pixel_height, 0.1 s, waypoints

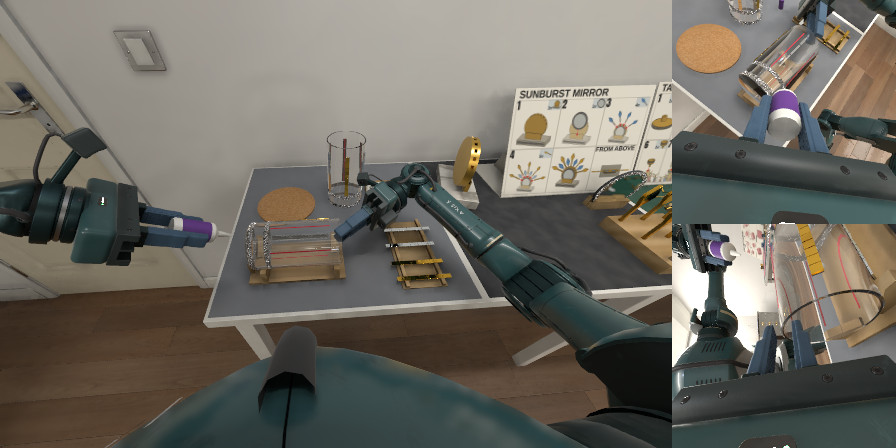R 11 352 322, -78 20 -59, -3 93 36, 20. L -214 263 246, 64 65 40, 53 0 -85, 31. Base. Head -8 45. Camera 464, 0 71 71, 100 0 0

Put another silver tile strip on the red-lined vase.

R361230112514500501508 L195230201500500499495 B500500500 E504496
